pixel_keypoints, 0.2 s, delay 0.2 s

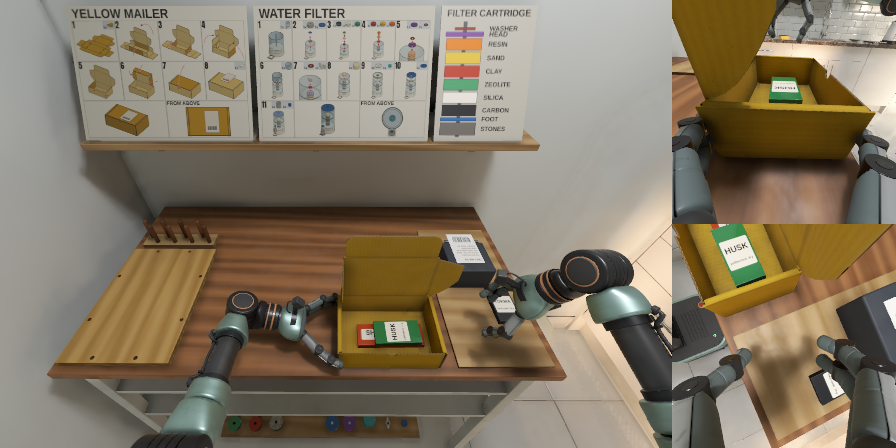R 339 197 661, -32 52 79, 35 -71 61, 72, tips 0 -45 145, 12 44 147, -12 44 147. L 9 251 718, 96 22 16, -3 66 -75, 126, tips 0 84 140, 12 -81 142, -12 -80 143. Base. Head 0 41. Camera 1563, 0 -75 -66

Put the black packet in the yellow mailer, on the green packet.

R712591528660636545682599523t500499500i500500500m500500500 L454641500502700500503615500t500470510i500514505m500529508 B500500500
